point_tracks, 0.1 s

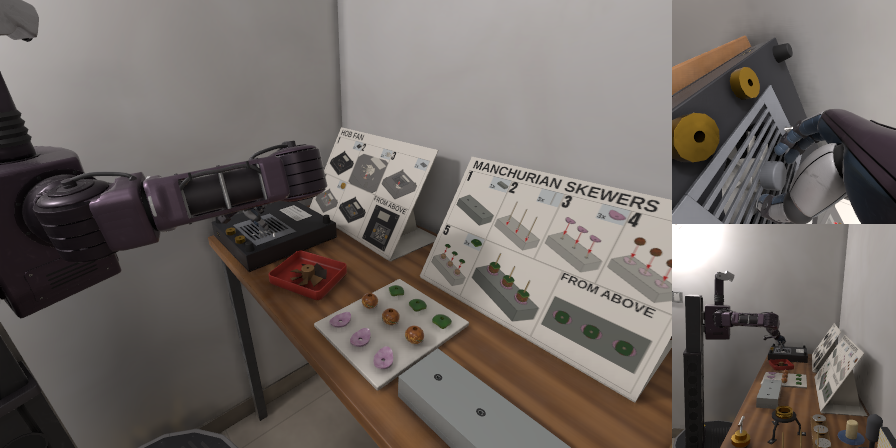R -210 -1 979, 43 66 62, -54 -36 76, 40, tips 12 13 104, 20 66 105, 6 66 105, -8 34 56, -18 33 50. Base. Camera 491, -5 -90 -44
0: (234.6, 192.3, 0.904)
1: (264.7, 226.5, 0.956)
2: (256.5, 218.8, 1.001)
3: (0.012, 0.013, 0.104)
4: (0.020, 0.066, 0.105)
5: (0.006, 0.066, 0.105)
6: (-0.008, 0.034, 0.056)
7: (-0.018, 0.033, 0.050)
base: (0.000, 0.000, 0.000)

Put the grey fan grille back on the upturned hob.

0: (232.3, 182.3, 0.886)
1: (258.5, 218.8, 0.943)
2: (253.1, 214.0, 0.972)
3: (0.013, 0.031, 0.101)
4: (0.019, 0.058, 0.104)
5: (0.005, 0.057, 0.103)
6: (-0.008, 0.034, 0.053)
7: (-0.017, 0.033, 0.048)
